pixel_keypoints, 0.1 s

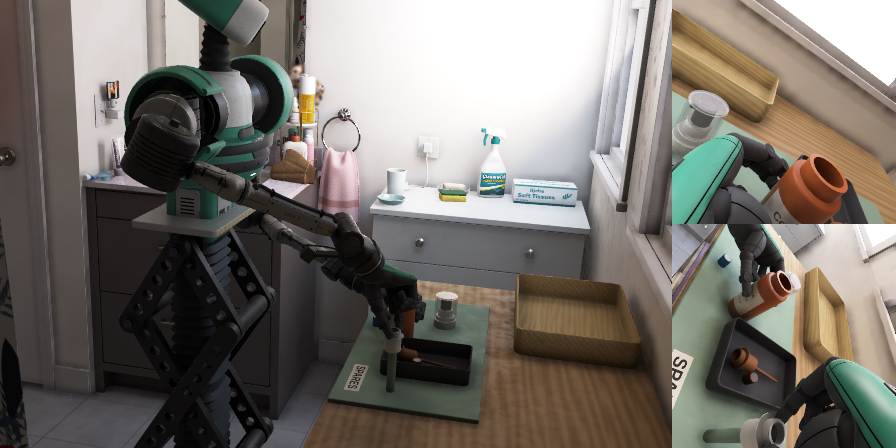R 105 187 1397, 22 97 9, 56 -20 81, 11, tips 15 28 124, 16 63 125, 7 44 71, -10 40 62, -21 39 56. L 140 189 1621, 16 57 -80, -98 2 -18, 45, tips 15 -15 124, 24 -74 125, 6 -75 125, -10 -43 56, -22 -42 51. Base. Camera 1529, 4 -96 -27

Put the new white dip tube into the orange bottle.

R543544496554643499560638493t501517495i503483494m500500497r500500497l500500498 L553580500554634501577633499t503456485i497523493m499520494r500500499l501501501 B500500500
